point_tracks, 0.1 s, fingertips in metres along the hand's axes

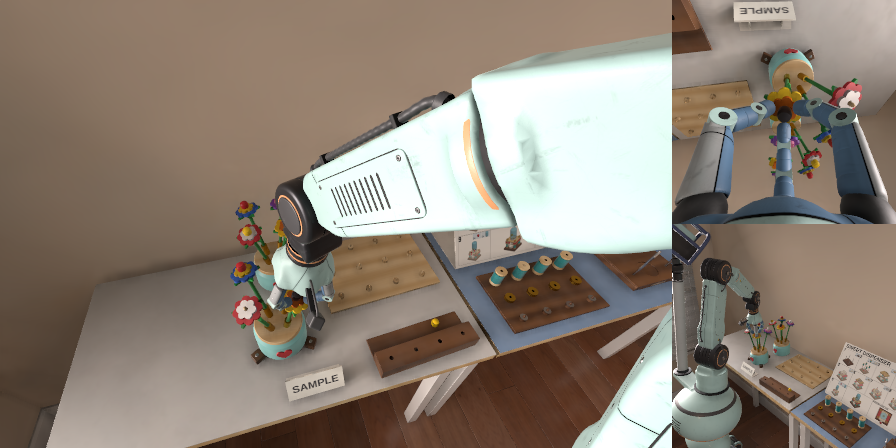R -69 123 560, -19 58 79, -94 -34 3, 24, tips 0 -20 146, 18 10 146, -17 10 146. Base. Head -16 46. Camera 1533, 0 -70 -72
0: (303.8, 259.2, 0.465)
1: (308.0, 297.0, 0.559)
2: (284.5, 288.3, 0.560)
3 thumb: (0.000, -0.020, 0.146)
4 index: (0.018, 0.010, 0.146)
5 middle: (-0.017, 0.010, 0.146)
base: (0.000, 0.000, 0.000)
head: (-0.282, 0.799)

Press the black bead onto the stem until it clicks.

0: (303.8, 259.3, 0.465)
1: (308.9, 297.4, 0.559)
2: (283.5, 287.9, 0.560)
3 thumb: (0.000, -0.022, 0.146)
4 index: (0.019, 0.011, 0.146)
5 middle: (-0.019, 0.011, 0.146)
head: (-0.282, 0.797)
